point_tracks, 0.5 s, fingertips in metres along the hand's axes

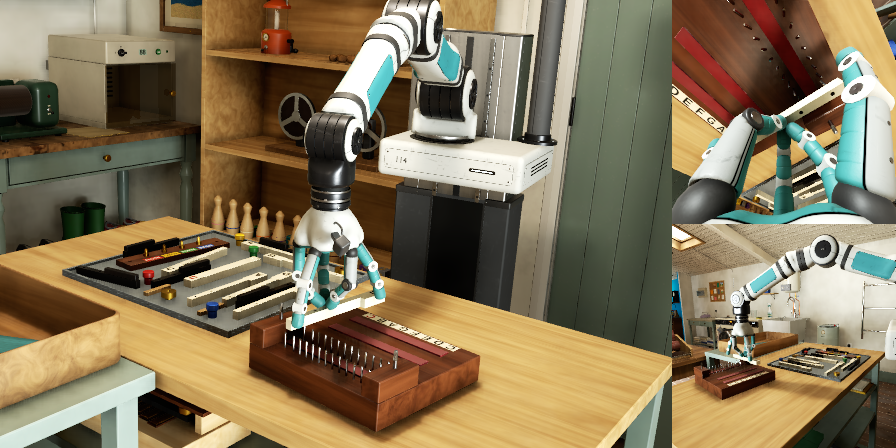R -14 118 1267, -4 96 26, -72 -21 66, 3, tips 0 -8 144, 89 -29 145, 6 8 144, -6 8 144, -90 -29 145. Base. Camera 1358, 5 -96 -26
0: (328.6, 224.3, 1.235)
1: (331.0, 301.6, 1.259)
2: (320.5, 297.6, 1.274)
3 thumb: (0.000, -0.008, 0.144)
4 index: (0.089, -0.029, 0.145)
5 middle: (0.006, 0.008, 0.144)
6 ring: (-0.006, 0.008, 0.144)
7 little: (-0.090, -0.029, 0.145)
base: (0.000, 0.000, 0.000)

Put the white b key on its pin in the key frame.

0: (328.3, 231.5, 1.239)
1: (332.2, 309.0, 1.260)
2: (318.8, 303.9, 1.279)
3 thumb: (0.000, 0.014, 0.126)
5 middle: (-0.007, -0.009, 0.129)
6 ring: (0.006, -0.009, 0.129)
7 little: (-0.090, -0.030, 0.145)
